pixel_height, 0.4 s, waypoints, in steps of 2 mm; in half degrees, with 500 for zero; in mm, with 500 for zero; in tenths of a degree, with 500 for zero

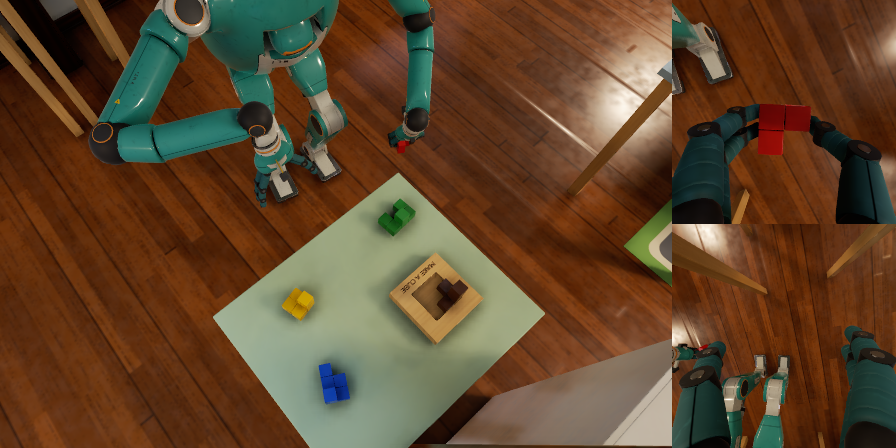R -143 1044 578, 17 98 -10, -86 9 -50, 126, tips 0 -75 146, 12 74 147, -12 74 147. L 205 1437 966, -5 94 33, 98 -1 18, 44, tips 0 31 145, 12 -30 147, -12 -30 146. Base. Camera 1798, -2 91 41, 100 2 0

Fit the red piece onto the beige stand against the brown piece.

R281161428t500500500i500500500m500500500 L406122231500500500485t500477493i500519495m500518495 B500500500
